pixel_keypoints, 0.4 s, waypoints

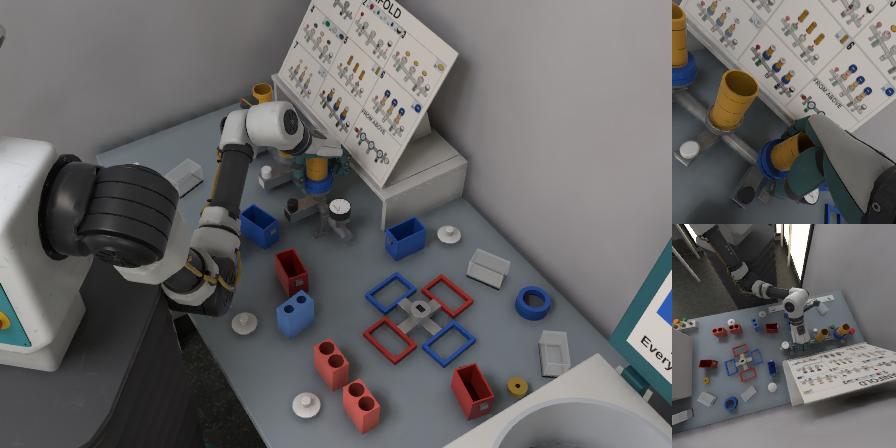R -38 -99 1536, 0 68 74, 76 -48 44, 64, tips 15 8 125, 21 86 126, 4 86 126, -12 87 122, -28 88 109. Base. Camera 1186, 0 -67 -74

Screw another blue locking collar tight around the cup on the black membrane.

R479354500481444495480404505t500499500i500500500m500499500r500500500l500500500 B500500500
